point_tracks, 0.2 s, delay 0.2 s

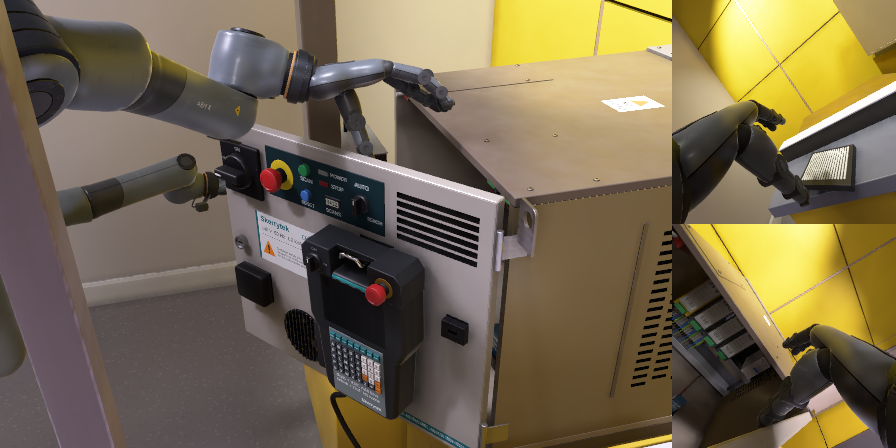R 86 -118 866, 63 76 18, 77 -64 0, 96, tips 18 -12 122, 29 106 123, 6 107 125, -18 107 121. L -166 -58 1660, 64 54 54, -66 75 3, 96, tips 17 13 122, 29 -105 124, 6 -107 124, -18 -107 121. Camera 1456, -5 -87 -48
0: (343.3, 56.2, 0.845)
1: (367.3, 159.8, 0.866)
2: (436.7, 102.0, 0.866)
3: (0.018, -0.012, 0.122)
4: (0.029, 0.106, 0.123)
5: (0.006, 0.107, 0.125)
6: (-0.018, 0.107, 0.121)
10: (232.2, 171.1, 1.595)
11: (252.0, 217.3, 1.662)
12: (283.0, 181.9, 1.658)
13: (0.017, 0.013, 0.122)
14: (0.029, -0.105, 0.124)
15: (0.006, -0.107, 0.124)
16: (-0.018, -0.107, 0.121)

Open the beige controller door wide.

0: (328.2, 66.7, 0.819)
1: (341.9, 175.8, 0.828)
2: (421.9, 123.6, 0.819)
3: (0.017, -0.017, 0.120)
4: (0.029, 0.106, 0.124)
10: (232.2, 170.9, 1.595)
11: (252.1, 217.0, 1.661)
12: (283.0, 181.9, 1.658)
16: (-0.018, -0.106, 0.121)
